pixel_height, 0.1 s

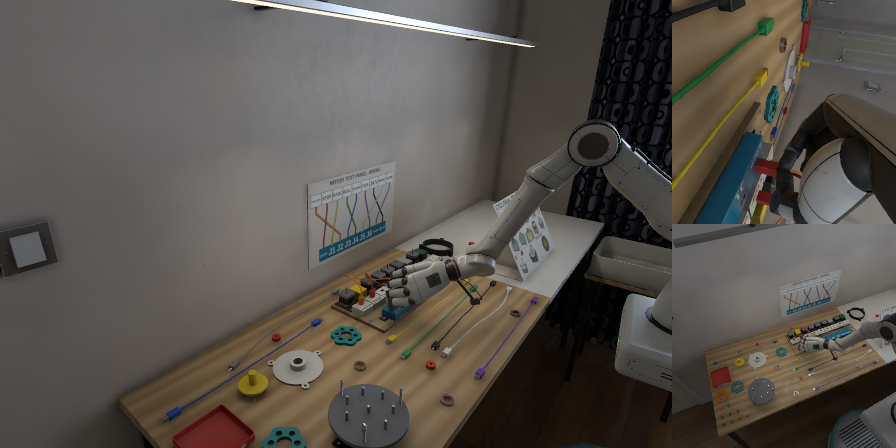R 169 646 1100, -66 50 56, -66 -4 -75, 0, tips 23 56 154, 26 76 157, 9 62 97, -14 58 86, -31 57 78. Base. Camera 717, 0 35 94, 100 -1 0

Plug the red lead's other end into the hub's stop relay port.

R389298062500500499500t503507496i502492495m500500500r500500500l501500500 B500500500
